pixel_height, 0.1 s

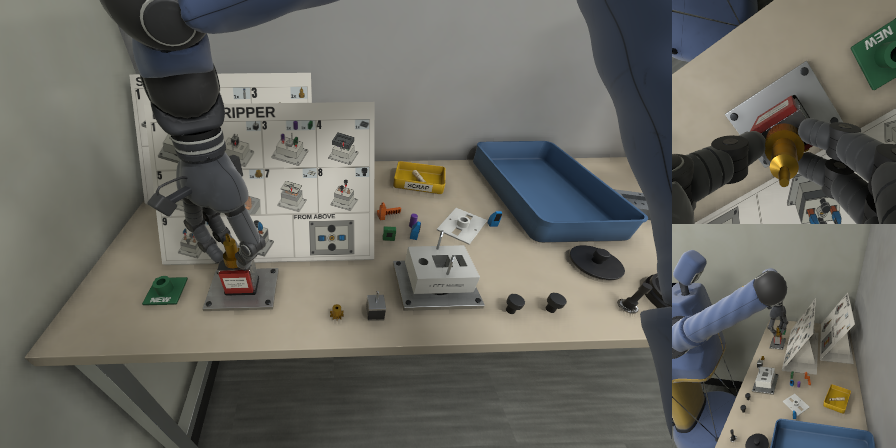R -171 363 366, 0 100 -1, -82 0 57, 25, tips 0 -26 176, 15 21 177, -15 21 177. Camera 461, 0 64 77, 100 0 0

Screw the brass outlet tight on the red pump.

R231251098500456500508t500496500i500506501m500506500
